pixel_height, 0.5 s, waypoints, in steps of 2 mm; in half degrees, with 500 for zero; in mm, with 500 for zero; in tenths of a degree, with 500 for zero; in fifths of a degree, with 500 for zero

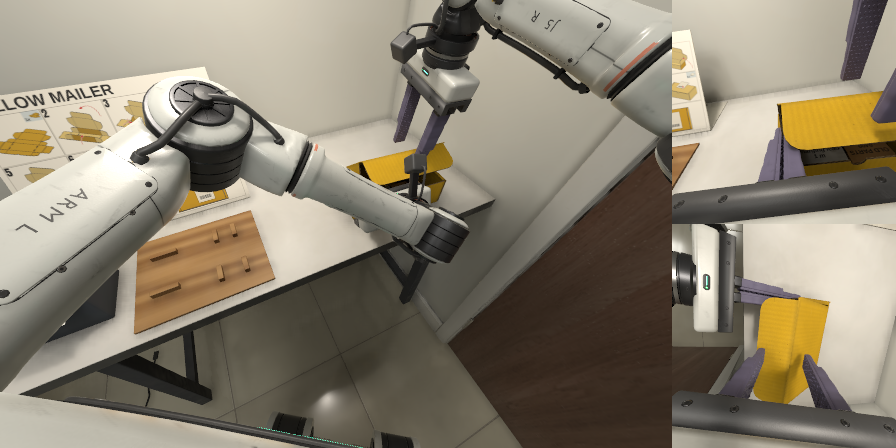R 148 286 456, -6 99 15, -34 -16 92, 65. L 48 366 437, -34 38 86, 93 -2 38, 2. Base. Head 9 49. Camera 1208, 0 75 66, 100 0 0

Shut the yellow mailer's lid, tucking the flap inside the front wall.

R406153453501500500500 L357184421501500500498 B500500500 E499500
